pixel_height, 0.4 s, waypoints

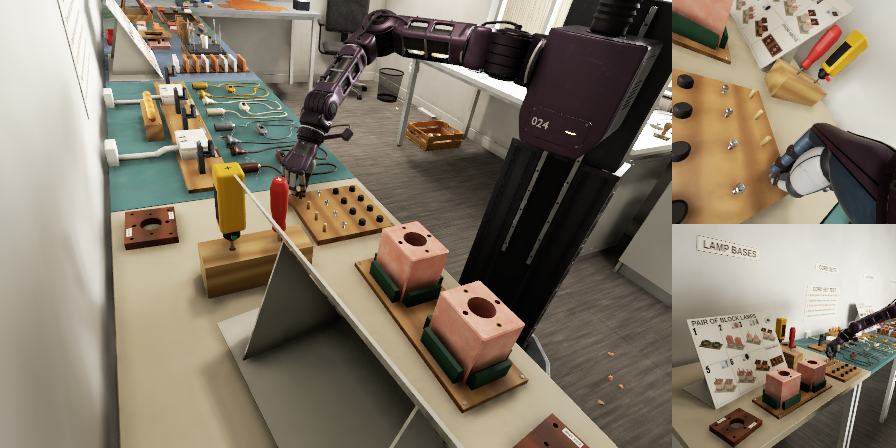R -32 485 814, 0 100 0, -41 0 -91, 0, tips 13 32 104, 19 40 105, 5 47 105, -8 34 54, -18 33 49. Base. Camera 519, 6 57 82, 99 -10 0

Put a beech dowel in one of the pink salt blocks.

R302178069t500506499i500501501m500496499r500500499l500500499 B500500500
